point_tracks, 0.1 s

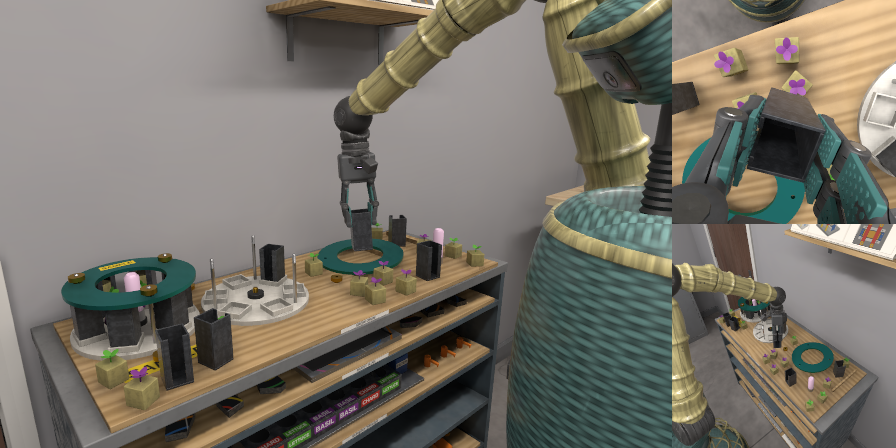R 56 -17 1095, 8 97 23, -99 10 -8, 43. Base. Camera 1362, 0 -96 -28
0: (355.5, 164.4, 1.068)
1: (372.3, 214.4, 1.098)
2: (345.5, 217.0, 1.093)
base: (0.000, 0.000, 0.000)

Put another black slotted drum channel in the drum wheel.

0: (328.2, 169.8, 1.054)
1: (345.0, 220.4, 1.083)
2: (320.3, 223.0, 1.078)
